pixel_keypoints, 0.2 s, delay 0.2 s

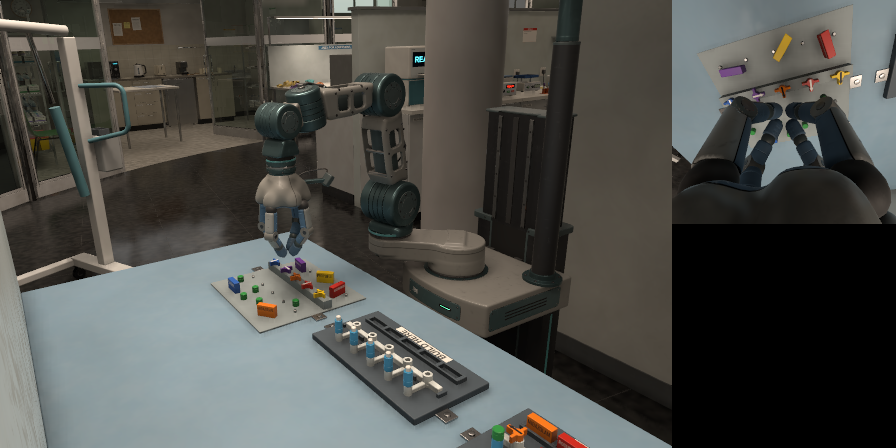R -104 47 1119, 3 95 32, -45 30 -84, 14, tips 0 -16 157, 16 0 157, 0 17 157, -16 0 157. Base. Camera 502, -3 -95 -32

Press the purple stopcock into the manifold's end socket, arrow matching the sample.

R439450540446524542441534536t500500500i500500500m500500500r500500500 B500500500
